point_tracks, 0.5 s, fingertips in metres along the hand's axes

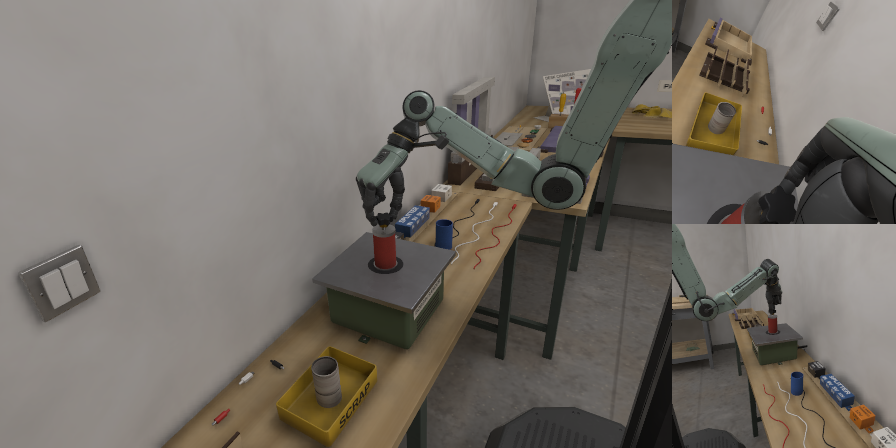R 113 -19 1011, 10 89 44, -88 28 -38, 20, tips 19 29 148, 20 82 150, 8 54 76, -14 52 67. Camera 1507, -9 -89 -44
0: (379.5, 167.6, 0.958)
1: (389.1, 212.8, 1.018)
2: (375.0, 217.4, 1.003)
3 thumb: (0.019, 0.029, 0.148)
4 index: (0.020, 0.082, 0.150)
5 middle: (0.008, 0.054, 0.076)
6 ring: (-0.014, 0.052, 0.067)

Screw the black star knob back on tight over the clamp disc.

0: (379.8, 169.6, 0.958)
1: (387.3, 216.6, 1.011)
2: (376.8, 217.3, 1.012)
3 thumb: (0.022, 0.054, 0.141)
4 index: (0.024, 0.057, 0.143)
